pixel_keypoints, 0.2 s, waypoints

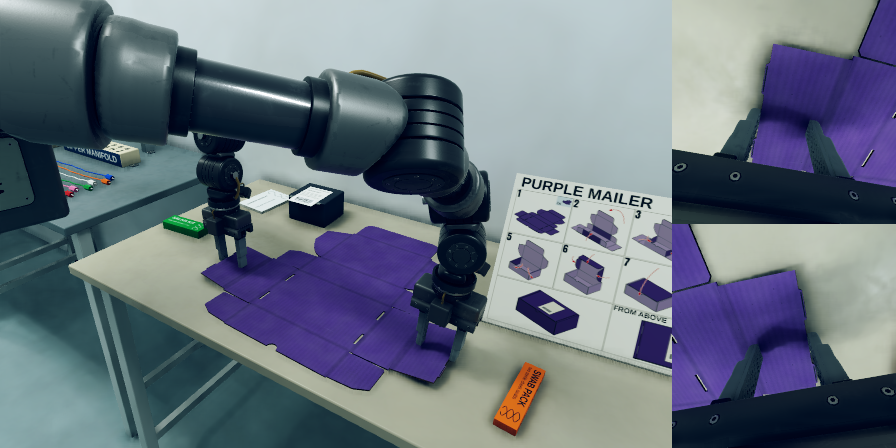R 179 212 786, -7 87 48, 82 32 -47, 52. L -239 79 1034, 3 91 42, 83 21 -52, 52. Base. Camera 567, 2 -89 -45

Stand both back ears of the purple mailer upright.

R596604480565672483600700484 L383477502401554500382543500 B500500500
